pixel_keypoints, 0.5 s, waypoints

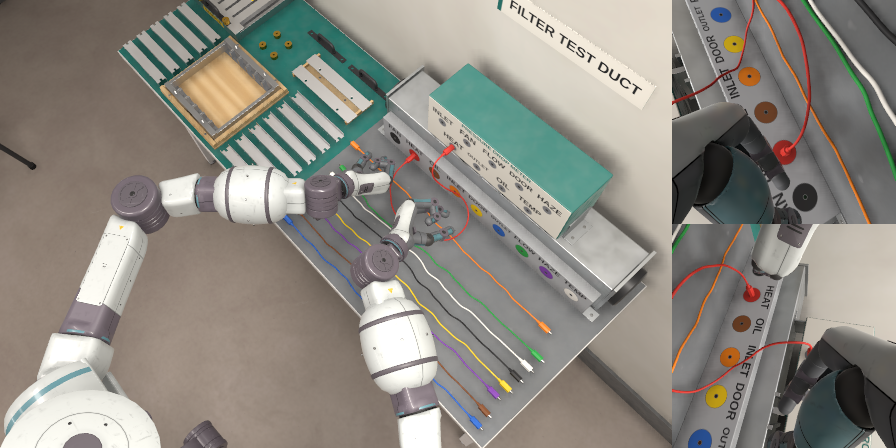R 256 -5 1382, 92 0 40, -17 -91 38, 10, tips 21 37 153, 23 80 155, 9 54 93. L 108 -175 1585, 15 -68 72, -97 -22 0, 10, tips 21 -36 153, 23 -79 154, 9 -54 93. Base. Camera 1479, -12 -40 -91

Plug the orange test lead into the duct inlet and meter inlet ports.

R621534510660580493665559492t500500500i500500500m500500500 L542424512521392514535385515t500500500i500500500m500500500
